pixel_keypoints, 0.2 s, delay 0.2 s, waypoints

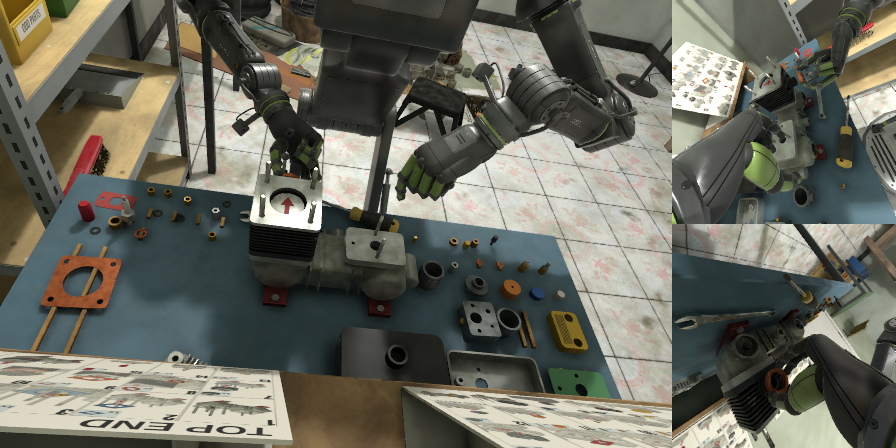R -76 -77 772, -1 75 -66, 77 43 48, 33, tips 15 17 125, 24 65 126, 6 64 125, -10 42 56, -22 42 51. L 144 -54 729, -18 64 74, 94 -12 32, 39, tips 15 -10 124, 15 -84 125, 7 -43 74, -10 -40 66, -21 -39 60. Base. Camera 662, 18 -65 -74

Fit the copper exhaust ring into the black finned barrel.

R461375493448431497465447488t501520496i499490497m500491497r500500500l501499501 L611365501599448499570453501t500501501i500500500m500500499r500500499l500500499 B500500500
